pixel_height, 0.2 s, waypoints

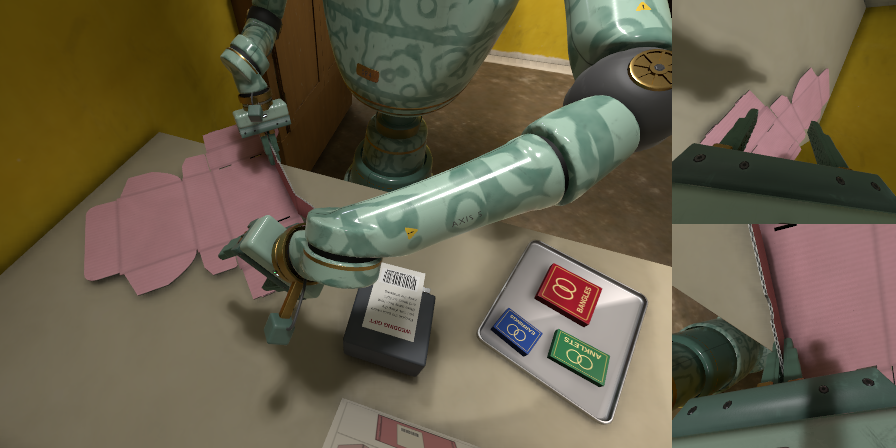R -163 508 567, 12 95 -27, -91 0 -41, 3. L -140 408 222, -67 70 26, -64 -72 27, 70. Base. Camera 546, -3 81 59, 100 3 0

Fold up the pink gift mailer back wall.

R270157036501482501497 L249267139 B500500500
